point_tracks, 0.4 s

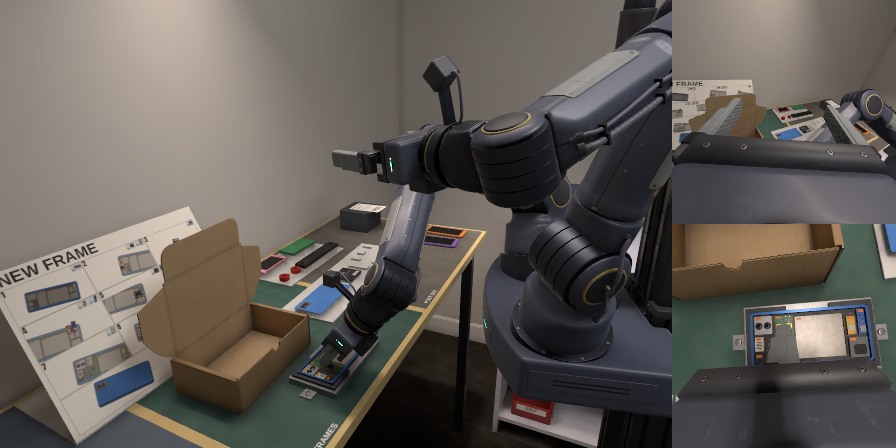R -17 254 860, -47 69 54, 49 -31 82, 0. L 57 -101 609, -48 -19 85, 86 -29 42, 110. Camera 549, -4 -95 -32
0: (357.7, 320.8, 0.795)
1: (323.2, 360.2, 0.852)
2: (328.5, 354.5, 0.868)
10: (438.3, 152.9, 0.506)
11: (415.8, 137.4, 0.636)
12: (335.9, 158.6, 0.581)

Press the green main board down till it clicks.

0: (356.7, 320.7, 0.796)
1: (322.8, 360.6, 0.852)
2: (328.1, 354.9, 0.869)
10: (437.5, 152.5, 0.506)
11: (415.2, 137.3, 0.636)
12: (335.2, 158.3, 0.581)
